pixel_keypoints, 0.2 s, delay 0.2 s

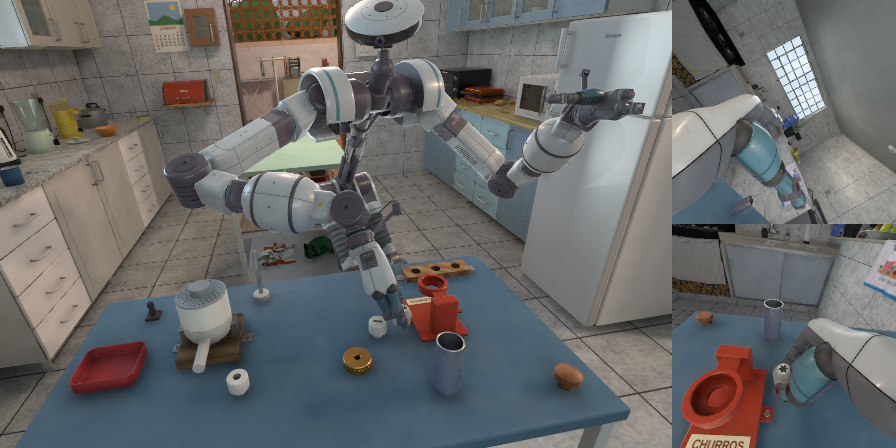R 142 195 794, 46 82 35, -8 44 -90, 17, tips 21 32 153, 23 85 154, 9 54 84. L 537 -268 777, -87 10 -49, -50 -28 82, 119, tips 21 13 152, 30 -130 154, 6 -130 154. Camera 1388, -5 -90 -44

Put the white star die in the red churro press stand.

R554536516556600520558608537t503527492i504473491m500500495 L775318500
